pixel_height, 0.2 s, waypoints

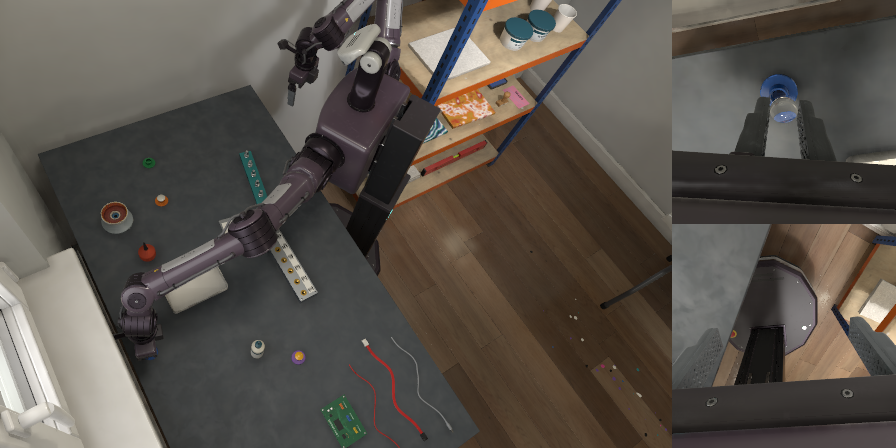R 117 1303 1196, 0 100 0, 48 0 88, 110. L -247 1432 365, -5 100 -1, -30 0 96, 23. Base. Camera 1489, 16 87 47, 98 -18 0

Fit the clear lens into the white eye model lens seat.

R299090186500500500500 L133298105500511500497 B500500500
